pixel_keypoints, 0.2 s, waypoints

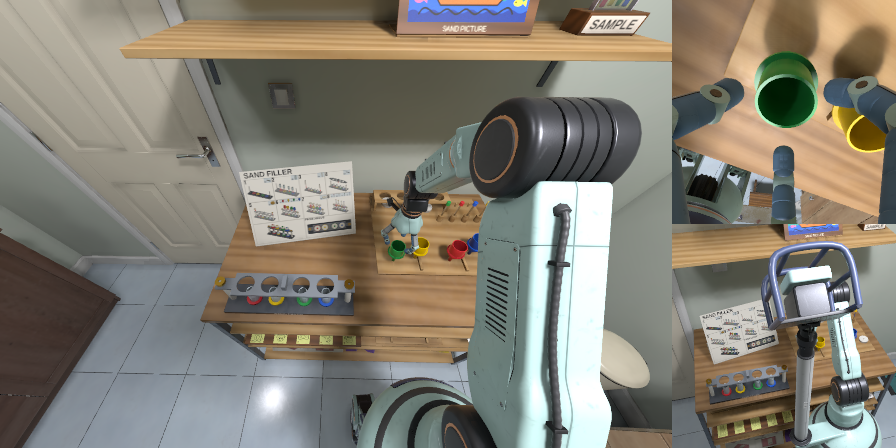R 221 61 778, -1 65 76, 100 2 -1, 64, tips 0 -40 147, 35 20 146, -34 20 146. Base. Head 0 50. Camera 768, 0 -64 -77

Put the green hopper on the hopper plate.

R571491502548524502575525502t500500499i500500500m500500500 E499500
